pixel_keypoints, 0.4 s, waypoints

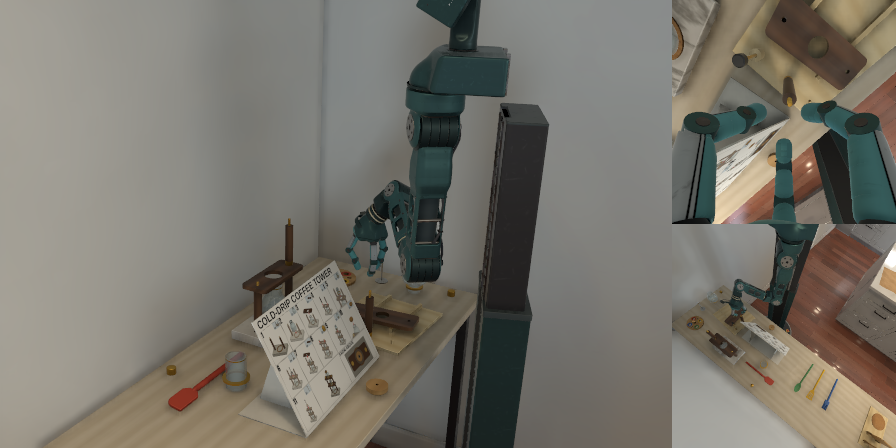R 91 122 2144, -5 92 38, 94 17 -29, 41, tips 0 -29 152, 25 14 152, -24 14 152. Base. Camera 1094, 3 -94 -35

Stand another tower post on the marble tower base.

R535539512522593511544600509t500500500i500500500m500501500
